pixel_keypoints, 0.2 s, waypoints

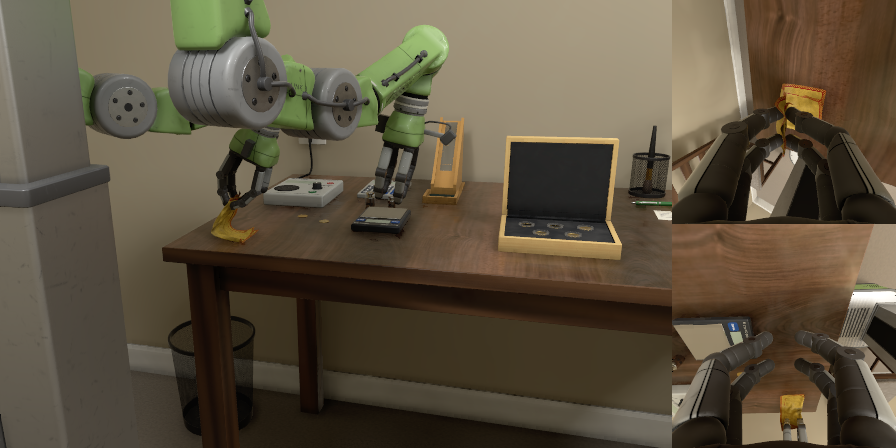R 103 -60 1146, -18 93 32, -28 27 -92, 24, tips 18 -20 147, 18 20 147, -18 20 147, -18 -20 146. L -199 -50 1220, -40 84 37, 87 48 -13, 0, tips 18 8 148, 18 -7 149, -18 -7 148, -18 8 148. Camera 1113, -2 -96 -28

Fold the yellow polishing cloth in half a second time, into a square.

R568357499556448502552456497t500499500i500500500m500500500r500499501 L421382500t500491496i500514494m500511496r500489496
